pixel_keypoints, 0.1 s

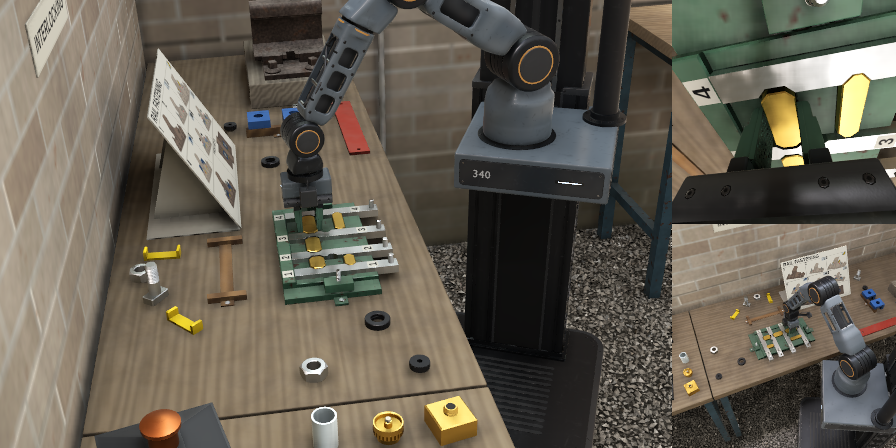R -54 -5 1728, 5 87 49, 99 -11 9, 28. Base. Camera 874, -4 -87 -49

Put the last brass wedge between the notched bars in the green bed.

R468415500467497501477495500 B500500500
